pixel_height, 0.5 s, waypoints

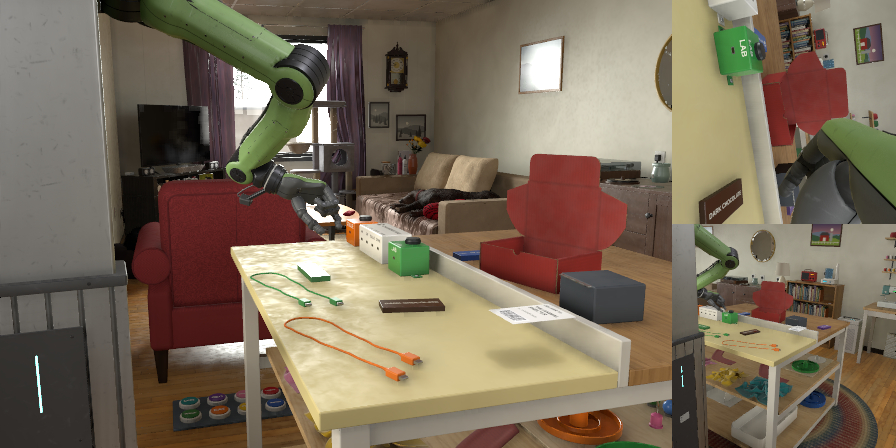R -17 220 1279, 51 70 -51, 79 -14 60, 18, tips 15 23 125, 15 70 126, 6 43 74, -10 40 66. Base. Camera 387, 0 17 99, 100 1 0

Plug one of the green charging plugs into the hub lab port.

R328228163497505499499t501499500i500500500m500500500r500500500 B500500500
